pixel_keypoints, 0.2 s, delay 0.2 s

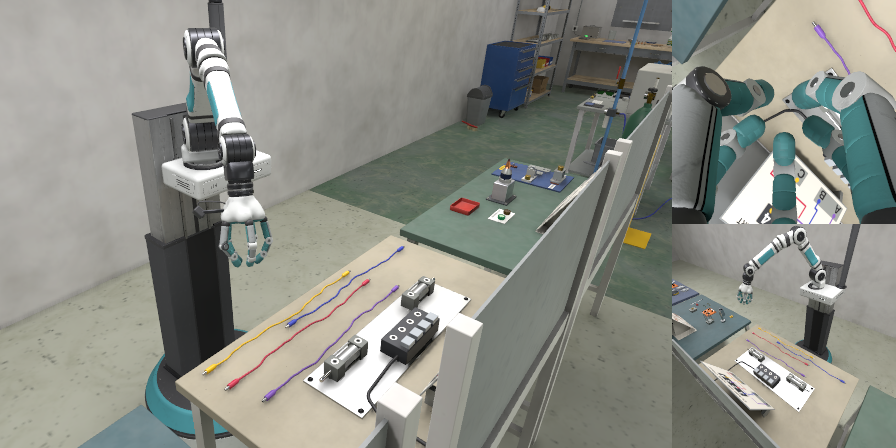R -208 82 1144, 6 99 15, 71 -15 69, 31, tips 0 -25 146, 22 -7 146, 13 19 145, -13 19 146, -22 -7 146. Base. Camera 1009, 3 -89 -46

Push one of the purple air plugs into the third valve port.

R422484495416564489435556496t500499500i503499501m502502501r498502501l497499501 B500500500
